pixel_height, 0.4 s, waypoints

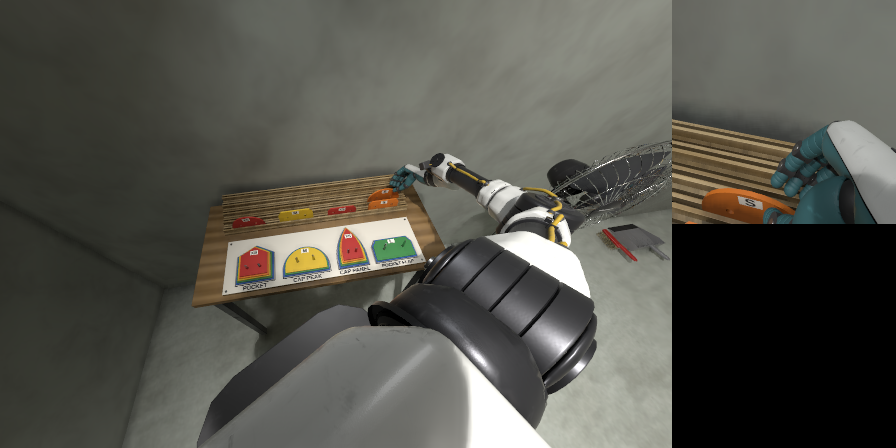R 226 627 619, -58 81 -1, -11 -6 99, 17, tips 15 31 124, 21 63 126, 4 63 126, -12 64 122, -28 65 109. Base. Head -37 55. Camera 727, 0 82 57, 100 0 0

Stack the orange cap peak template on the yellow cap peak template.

R390189074503500500499t500500500i500500500m500500500r500500500l500500500 B500500500
